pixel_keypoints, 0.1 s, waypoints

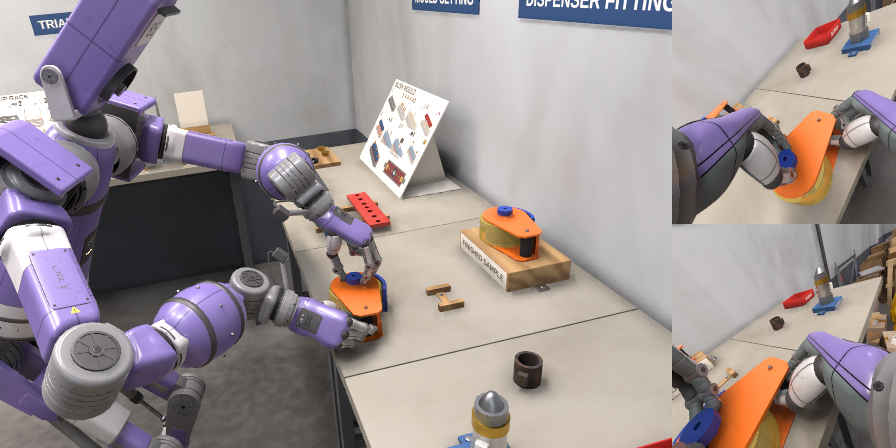R 53 182 948, 71 24 66, 59 29 -75, 8, tips 15 30 124, 15 62 125, 7 45 62, -10 43 56. L 33 99 1007, 8 90 43, -97 -3 26, 24, tips 16 -28 124, 23 -68 125, 6 -66 125, -10 -40 63. Camera 1390, -8 -90 -42

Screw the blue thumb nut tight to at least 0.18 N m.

R479637500525645497532652503t503522492i504479492m500500500r500500500 L512491501513570507521580494t500484496i499509498m500506498r500499495
